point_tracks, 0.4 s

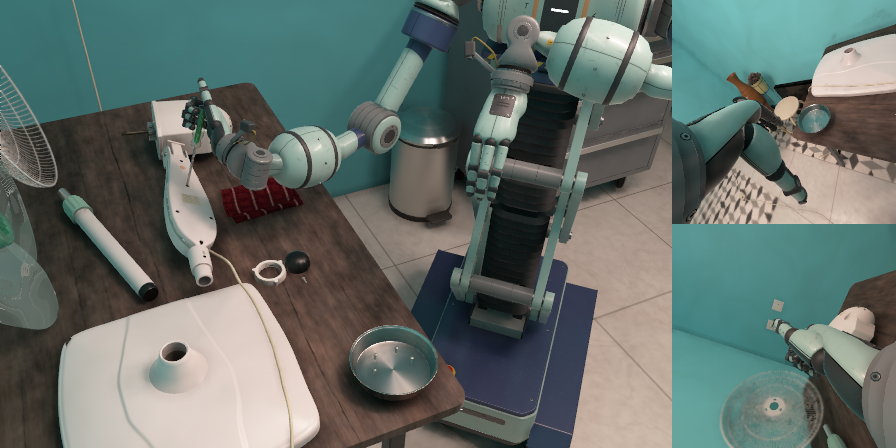R -325 -228 1404, -95 -28 -11, 7 -56 83, 0, tips 65 95 80, 22 51 75, 5 51 78, -12 48 73. L 243 -88 1174, 0 77 64, 37 -59 71, 96, tips 15 12 123, 21 -106 124, 4 -106 125, -13 -107 122. Camera 982, 0 -77 -64
0: (229.9, 125.5, 1.417)
1: (169.9, 109.9, 1.396)
2: (172.5, 105.7, 1.413)
3: (0.065, 0.095, 0.080)
4: (0.022, 0.051, 0.075)
5: (0.005, 0.051, 0.078)
6: (-0.012, 0.048, 0.073)
10: (491.6, 106.4, 1.097)
11: (489.3, 151.6, 1.215)
12: (473.4, 189.3, 1.133)
13: (0.015, 0.012, 0.123)
14: (0.021, -0.106, 0.124)
15: (0.004, -0.106, 0.125)
16: (-0.013, -0.107, 0.122)

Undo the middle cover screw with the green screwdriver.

0: (224.1, 129.1, 1.399)
1: (172.5, 103.9, 1.418)
2: (178.6, 101.2, 1.434)
3: (0.065, 0.094, 0.080)
6: (-0.011, 0.049, 0.073)
10: (491.3, 106.5, 1.098)
11: (489.0, 151.7, 1.215)
12: (473.1, 189.4, 1.133)
